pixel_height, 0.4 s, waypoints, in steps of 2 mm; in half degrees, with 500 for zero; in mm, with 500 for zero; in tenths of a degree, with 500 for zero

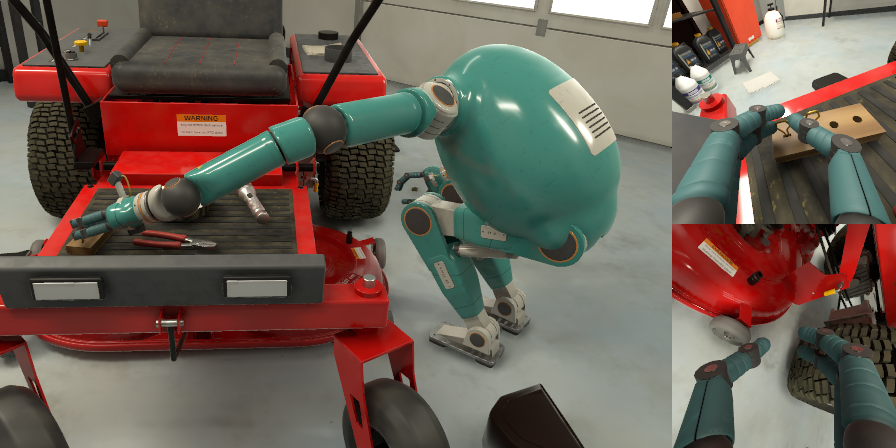R 259 801 1783, -81 56 18, -41 -75 52, 30, tips 0 -24 145, 12 23 147, -12 22 146. L -474 573 1050, -90 40 18, 27 19 94, 7, tips 0 13 145, 12 -7 144, -12 -15 147. Base. Camera 1086, 2 46 89, 100 -5 0

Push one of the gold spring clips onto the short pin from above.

R402193143500500500499t500500500i500500500m500500500 L080215268500500500493t500494497i500500500m500509497 B500500500
